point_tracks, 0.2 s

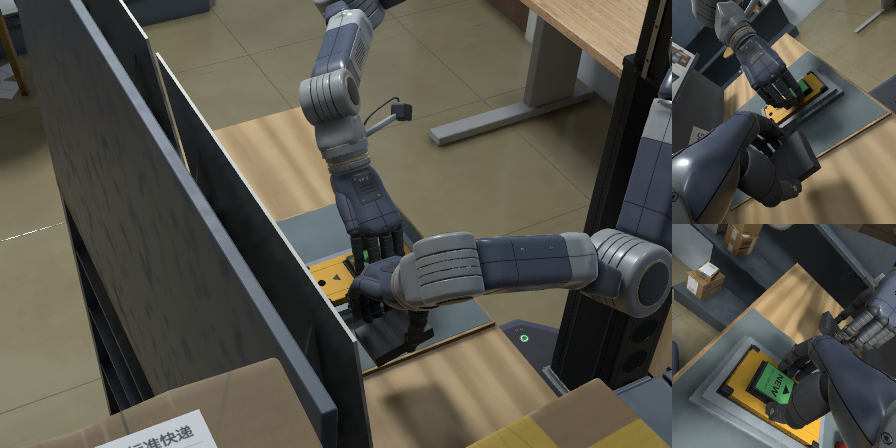R 57 46 1394, -2 76 65, 49 58 -65, 45, tips 15 15 125, 21 75 126, 4 74 126, -12 73 121, -28 71 109. L 78 128 1242, -1 74 67, 45 60 -66, 51, tips 14 -14 124, 21 -80 126, 4 -80 125, -12 -76 122, -28 -75 109. Base. Camera 1020, 1 -75 -66
0: (379.0, 189.8, 1.315)
1: (363.6, 242.2, 1.415)
2: (387.1, 269.4, 1.372)
3: (0.015, 0.015, 0.125)
4: (0.021, 0.075, 0.126)
5: (0.004, 0.074, 0.126)
6: (-0.012, 0.073, 0.121)
7: (-0.028, 0.071, 0.109)
10: (401.9, 255.5, 1.162)
11: (410.6, 342.9, 1.219)
12: (383.2, 305.3, 1.266)
13: (0.014, -0.014, 0.124)
14: (0.021, -0.080, 0.126)
15: (0.004, -0.080, 0.125)
16: (-0.012, -0.076, 0.122)
17: (-0.028, -0.075, 0.109)
base: (0.000, 0.000, 0.000)

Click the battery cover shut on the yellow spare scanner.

0: (379.3, 179.6, 1.305)
1: (360.3, 229.2, 1.410)
2: (390.4, 264.3, 1.356)
3: (0.015, 0.006, 0.125)
4: (0.021, 0.085, 0.126)
5: (0.004, 0.086, 0.126)
6: (-0.012, 0.086, 0.121)
7: (-0.028, 0.088, 0.109)
10: (401.9, 254.8, 1.163)
11: (407.6, 338.1, 1.225)
12: (386.0, 308.4, 1.262)
13: (0.016, -0.054, 0.112)
14: (0.020, -0.057, 0.121)
15: (0.004, -0.065, 0.121)
16: (-0.012, -0.072, 0.121)
17: (-0.027, -0.075, 0.109)
